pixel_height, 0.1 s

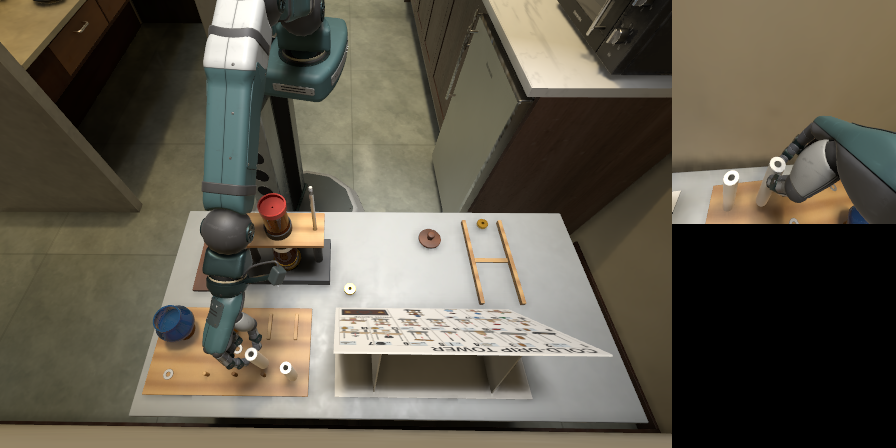R -158 617 113, 31 93 -22, -57 0 -82, 7, tips 15 31 124, 16 62 125, 7 45 63. Base. Camera 787, 0 85 53, 100 1 0

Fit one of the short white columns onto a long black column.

R252327211500499500493t501514496i503484494m500500500 B500500500
